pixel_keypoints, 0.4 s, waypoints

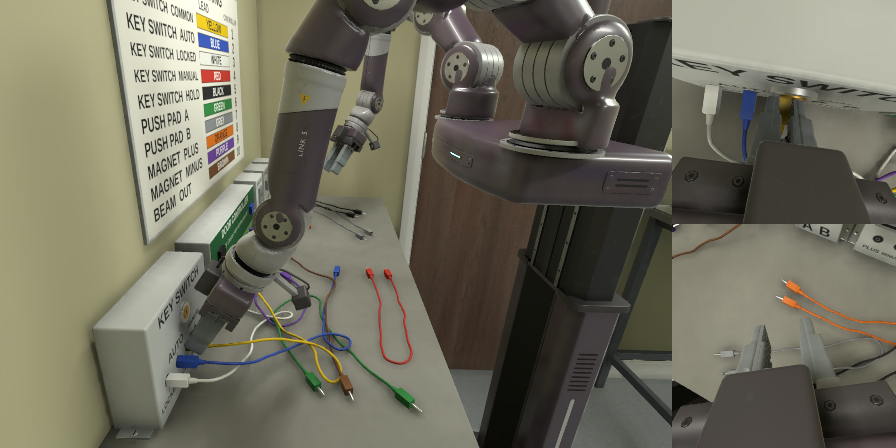R -12 -161 1106, -49 87 -5, -58 -29 76, 31. L -194 163 547, -58 76 30, 1 -36 93, 11. Base. Camera 419, 4 -93 -36

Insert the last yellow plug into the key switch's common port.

R515362500500417500490413500 L397579499358661489352675508 B500500500
